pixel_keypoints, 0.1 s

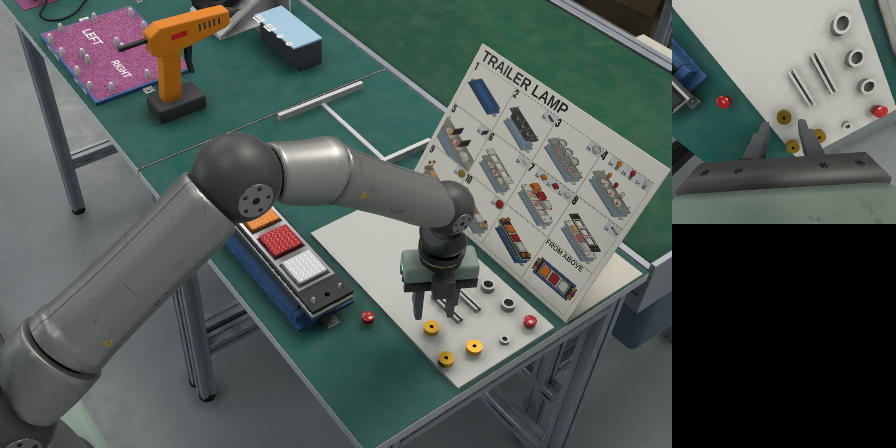R 155 136 1322, 0 71 71, 100 -7 7, 40. Base. Camera 1089, 1 -71 -70

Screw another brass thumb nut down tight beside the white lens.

R602563512577640511612636511 B500500500
